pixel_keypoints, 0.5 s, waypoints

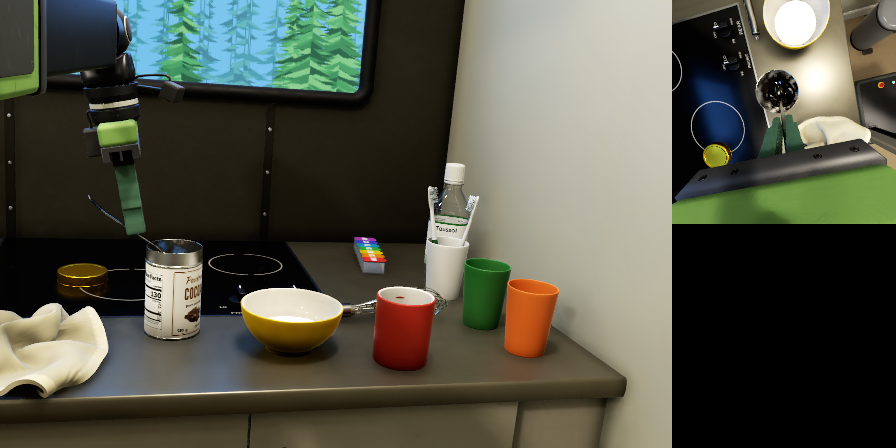R -276 -1 1048, 10 96 27, 24 24 -94, 8. Camera 416, 8 -97 -23

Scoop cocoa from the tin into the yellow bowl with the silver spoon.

R337372516315494501315499508
